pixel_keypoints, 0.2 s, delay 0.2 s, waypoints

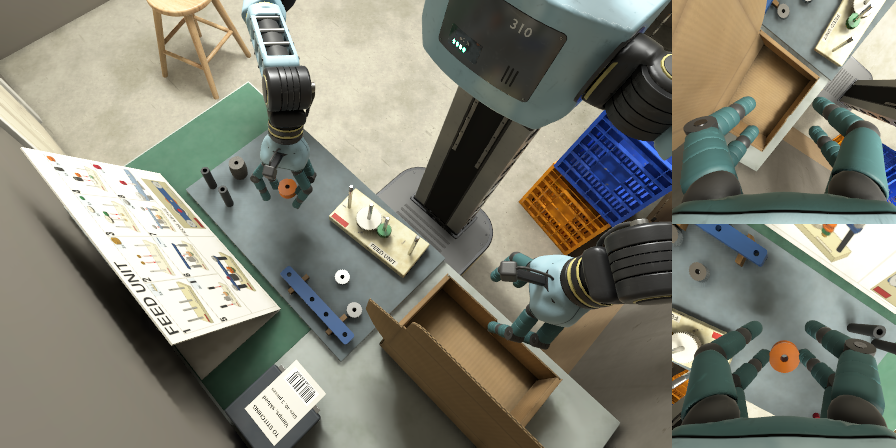R -100 -62 825, -10 68 73, -97 -24 9, 43, tips 19 -30 131, 19 30 131, -19 24 132, -19 -23 132. L 246 114 607, -25 34 91, 19 -90 39, 58, tips 19 37 131, 19 -37 131, -19 -38 131, -19 38 131. Base. Camera 847, 1 -40 -92

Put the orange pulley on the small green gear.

R503372434517454445486453437t500500500i500500500m500482495r500517494 L733591501671576502669660499t500500500i500500500m500501500 B500500500
